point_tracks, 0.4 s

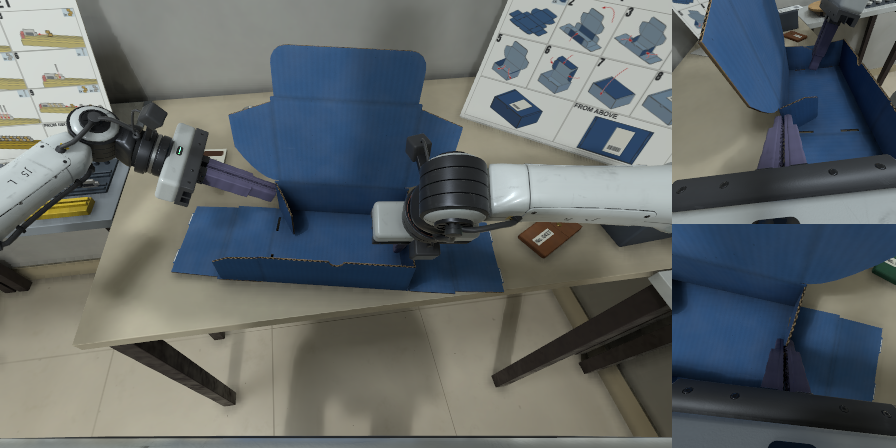R 113 36 568, 0 26 97, 100 0 0, 4. L -121 -58 586, 85 27 46, 5 82 -58, 3. Base. Head 0 54. Camera 1298, 0 -59 -81
0: (417.4, 226.5, 0.452)
1: (393.7, 243.9, 0.568)
2: (407.5, 243.8, 0.568)
10: (196.5, 167.0, 0.531)
11: (266.4, 195.3, 0.579)
12: (267.2, 185.4, 0.592)
base: (0.000, 0.000, 0.000)
head: (-0.001, 0.941)

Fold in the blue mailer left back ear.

0: (409.5, 225.7, 0.455)
1: (388.7, 242.6, 0.572)
2: (400.2, 242.6, 0.572)
10: (207.3, 171.1, 0.530)
11: (275.4, 209.3, 0.563)
12: (278.3, 182.3, 0.600)
